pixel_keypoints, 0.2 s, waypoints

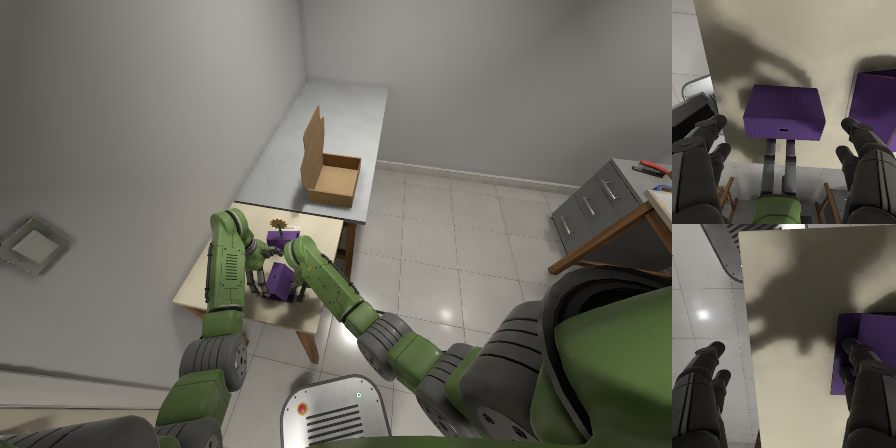R -80 230 866, 5 61 79, -98 -12 15, 126, tips 18 -74 147, 18 74 146, -18 74 146, -18 -74 147. L -219 159 819, 19 62 76, 14 -79 60, 126, tips 18 72 146, 18 -72 146, -18 -72 146, -18 72 146. Base. Camera 849, 0 -60 -80

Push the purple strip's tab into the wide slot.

R472576508497603508456594507t500500500i500500500m500499501r500500500 L416543506439545501426601509t500500500i500500500m500500500r500500500
